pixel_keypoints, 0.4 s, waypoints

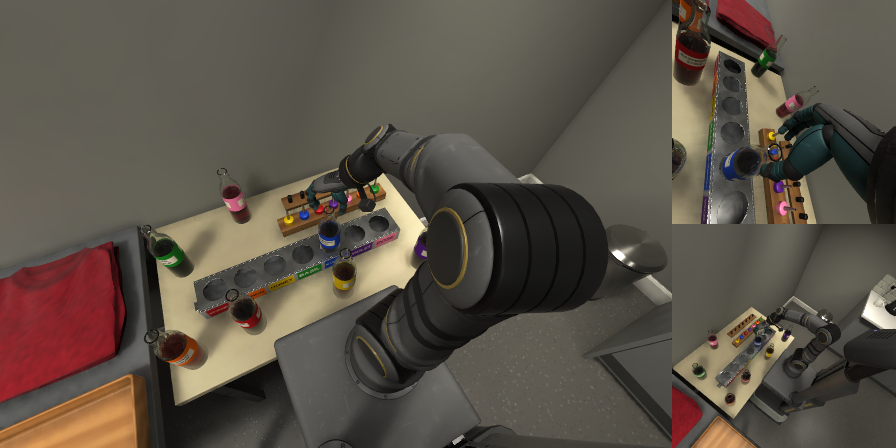R -19 -37 648, 0 56 83, -95 -25 17, 47, tips 13 7 104, 18 67 105, 4 67 105. Base. Camera 733, 0 -56 -83

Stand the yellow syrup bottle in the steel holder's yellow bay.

R500441409514495437486502408t500502500i500501500m500501500 B500500500
